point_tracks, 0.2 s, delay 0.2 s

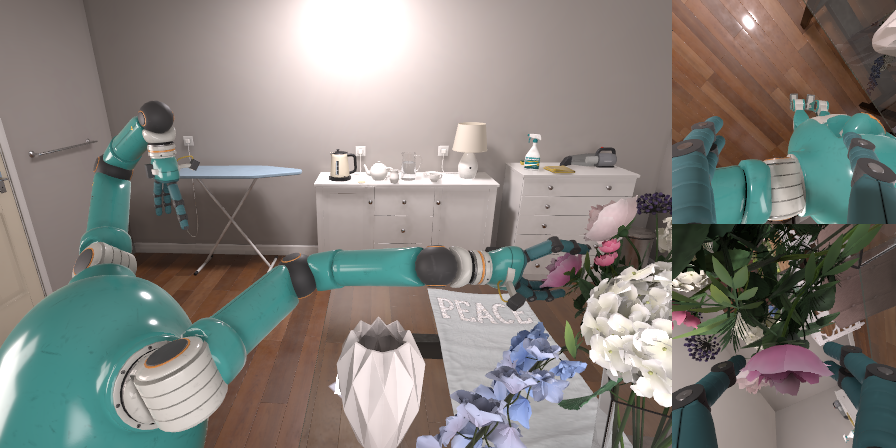R 407 81 705, 100 3 6, -6 74 67, 85, tips 0 -51 146, 12 51 146, -12 51 146. L -399 -20 977, 2 94 34, 64 25 -73, 126, tips 0 75 145, 12 -74 147, -12 -74 147. Camera 726, -2 -94 -34
0: (499.2, 267.0, 0.698)
1: (579.3, 247.9, 0.670)
2: (552.8, 287.5, 0.740)
3: (0.000, -0.051, 0.146)
4: (0.012, 0.051, 0.146)
5: (-0.012, 0.051, 0.146)
10: (163.9, 166.5, 0.936)
11: (183.0, 222.3, 0.924)
12: (162.4, 208.3, 1.030)
13: (0.000, 0.075, 0.145)
14: (0.012, -0.074, 0.147)
15: (-0.012, -0.074, 0.147)

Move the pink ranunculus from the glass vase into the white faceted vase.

0: (500.9, 266.9, 0.698)
1: (579.6, 250.0, 0.674)
2: (555.8, 285.4, 0.736)
3: (0.000, -0.048, 0.146)
4: (0.012, 0.042, 0.146)
5: (-0.012, 0.042, 0.146)
10: (164.0, 166.4, 0.936)
11: (183.1, 222.3, 0.924)
12: (162.5, 208.2, 1.030)
